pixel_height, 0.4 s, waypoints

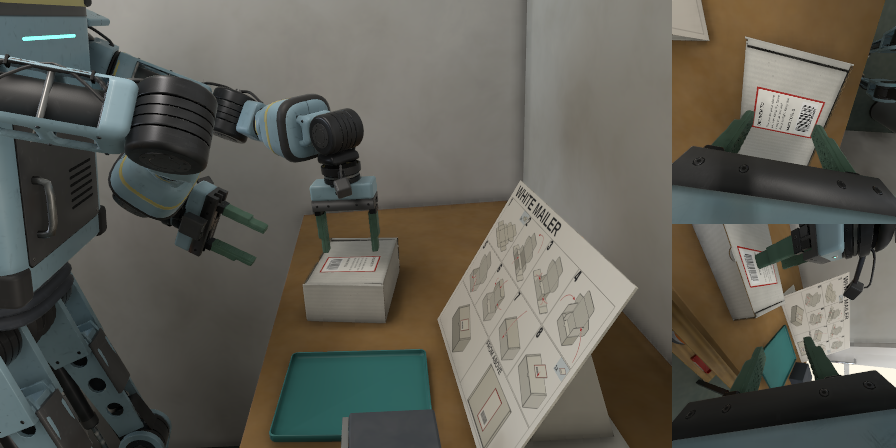R -166 334 885, 87 46 -19, 44 -89 -10, 54. L -7 387 977, 4 100 1, -98 3 22, 80. Base. Camera 497, -3 33 94, 100 9 0

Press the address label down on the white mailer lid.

R252242163500500500556 L334205169500500500530 B500500500
